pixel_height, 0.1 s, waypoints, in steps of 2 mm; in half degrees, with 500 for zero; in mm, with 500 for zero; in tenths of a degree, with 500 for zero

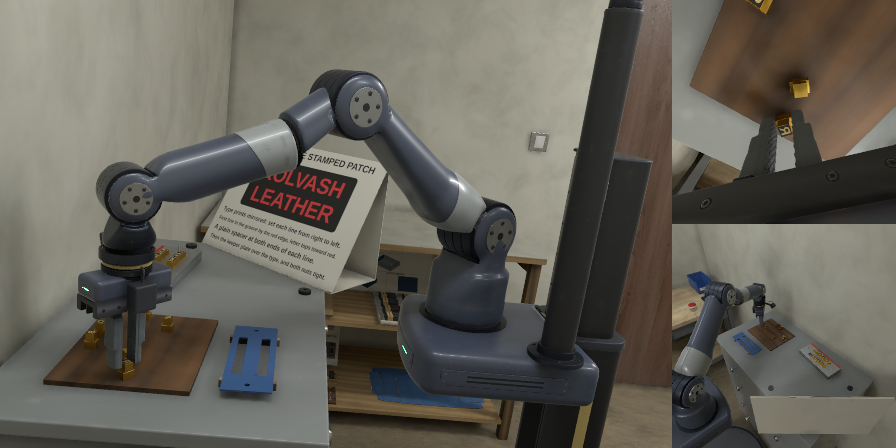R -243 391 743, 0 100 -1, 62 0 78, 18. Base. Camera 1379, 3 23 97, 99 -11 0

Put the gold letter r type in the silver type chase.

R124358492500499500490 B500500500
